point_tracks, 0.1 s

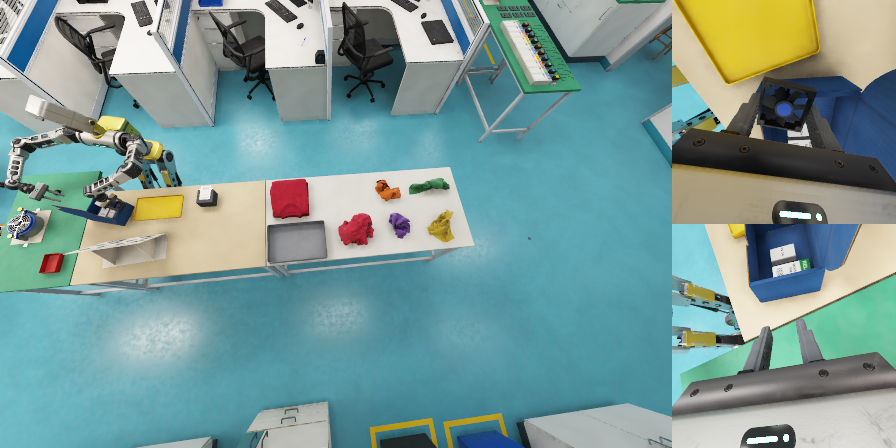R -1916 -182 1620, 67 34 65, -13 93 -35, 32. L -1536 -130 1648, -3 34 94, -44 84 -32, 59. Base. Camera 1682, 4 -34 -94
0: (32.8, 189.3, 1.541)
1: (61.1, 193.5, 1.629)
2: (57.0, 200.2, 1.611)
10: (102.2, 197.1, 1.535)
11: (113.4, 209.2, 1.636)
12: (121.7, 200.1, 1.661)
base: (0.000, 0.000, 0.000)

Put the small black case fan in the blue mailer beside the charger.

0: (32.8, 189.2, 1.541)
1: (61.1, 193.5, 1.629)
2: (57.0, 200.2, 1.611)
10: (96.5, 198.5, 1.528)
11: (108.8, 210.7, 1.628)
12: (115.6, 201.4, 1.654)
